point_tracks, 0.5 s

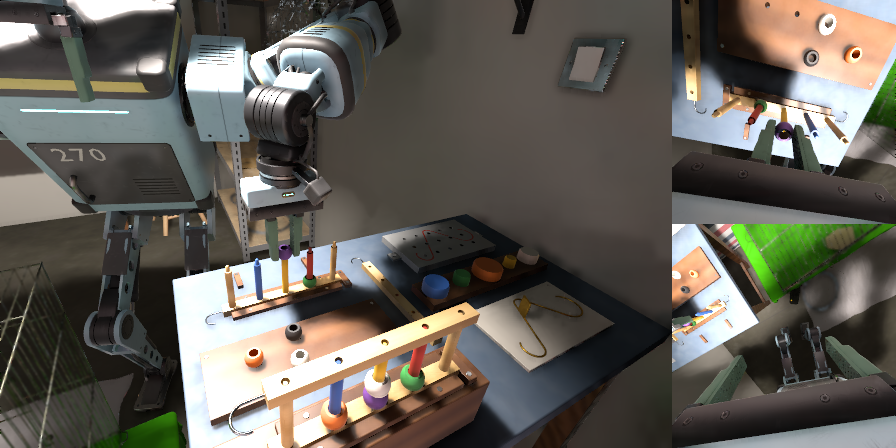R -384 -169 411, -5 87 48, -98 4 -19, 110. L -83 41 523, -5 87 48, -89 18 -42, 24. Base. Camera 1153, 5 -87 -48
0: (-13.8, -29.6, 0.353)
1: (88.2, 90.8, 0.423)
2: (-30.9, 87.4, 0.399)
10: (281.6, 178.4, 0.465)
11: (270.2, 251.5, 0.514)
12: (296.4, 245.8, 0.532)
base: (0.000, 0.000, 0.000)

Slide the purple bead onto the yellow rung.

10: (281.7, 182.5, 0.468)
11: (271.1, 254.7, 0.517)
12: (295.8, 249.2, 0.535)
